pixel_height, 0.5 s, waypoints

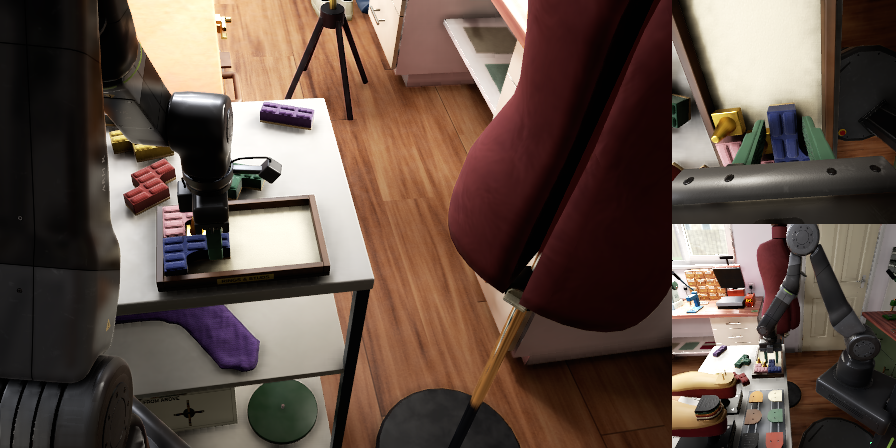R -131 757 662, 0 100 0, 15 0 -99, 43. Base. Camera 798, 5 73 68, 100 -7 0

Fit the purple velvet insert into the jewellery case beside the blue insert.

R214227060500495500500 B500500500
